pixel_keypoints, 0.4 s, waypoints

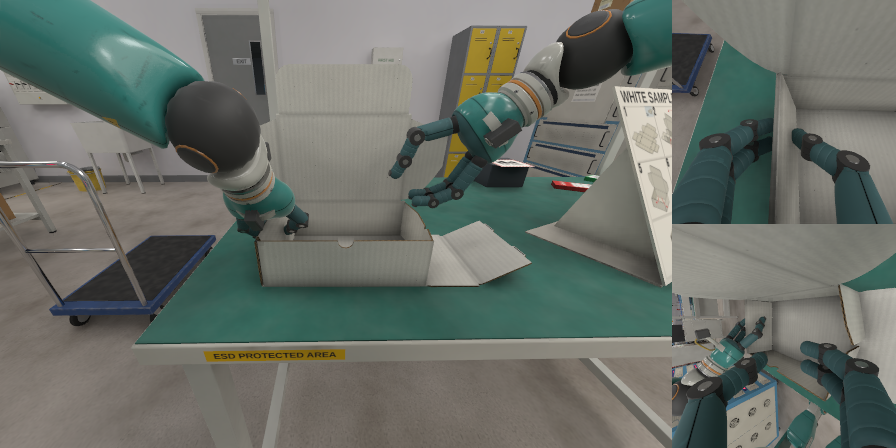R 110 -61 364, -74 56 38, 67 63 39, 36, tips 0 -27 146, 12 26 147, -12 26 147. L -99 8 427, 1 38 92, 100 1 -2, 14, tips 0 15 144, 12 -16 145, -12 -15 145. Base. Head 0 26. Camera 240, 0 -90 -43

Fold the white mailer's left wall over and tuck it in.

R651352502561416499584458504t500500500i500501500m500500500 L420459503448509502436509501t500476487i500518493m500519492 B500500500
